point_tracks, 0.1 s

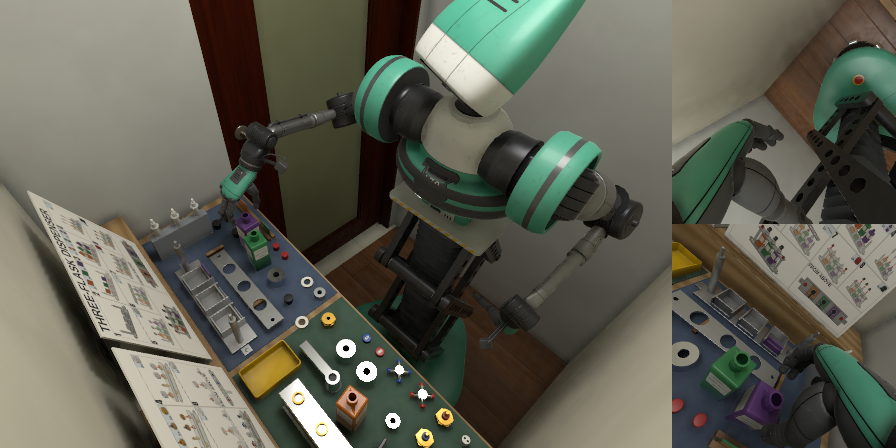R -253 -32 1147, 0 65 76, -72 52 -45, 65, tips 15 7 125, 24 87 125, 6 86 125, -10 40 66, -21 39 60. L 413 234 1136, -25 -23 94, -64 -69 -34, 96, tips 15 12 123, 21 -106 124, 4 -106 125, -13 -107 122, -28 -104 102. Base. Camera 1846, 0 -66 -76
0: (235.1, 179.6, 1.056)
1: (255.5, 203.8, 1.166)
2: (230.1, 219.5, 1.127)
3: (0.015, 0.007, 0.125)
4: (0.024, 0.087, 0.125)
5: (0.006, 0.086, 0.125)
6: (-0.010, 0.040, 0.066)
7: (-0.021, 0.039, 0.060)
10: (515.9, 329.4, 1.023)
11: (475.6, 295.3, 1.116)
12: (497.6, 321.8, 1.156)
13: (0.015, 0.012, 0.123)
14: (0.021, -0.106, 0.124)
15: (0.004, -0.106, 0.125)
16: (-0.013, -0.107, 0.122)
17: (-0.028, -0.104, 0.102)
base: (0.000, 0.000, 0.000)

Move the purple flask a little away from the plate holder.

0: (236.6, 186.5, 1.075)
1: (256.6, 209.8, 1.185)
2: (231.6, 225.3, 1.147)
3: (0.015, 0.008, 0.125)
4: (0.024, 0.085, 0.125)
5: (0.006, 0.085, 0.125)
7: (-0.021, 0.039, 0.059)
10: (515.8, 329.4, 1.023)
11: (475.6, 295.4, 1.116)
12: (497.5, 321.8, 1.156)
